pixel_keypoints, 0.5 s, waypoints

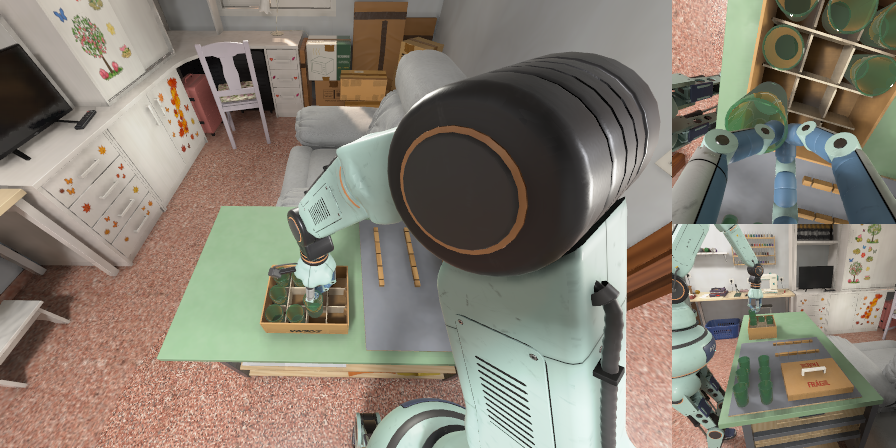R -50 173 642, -3 70 71, 27 -68 68, 0, tips 0 -8 146, 3 4 145, -4 4 144. Base. Camera 1567, 0 -64 -77

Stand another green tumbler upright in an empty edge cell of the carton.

R482587611480631586485609609t500526482i482477479m516480484 B500500500
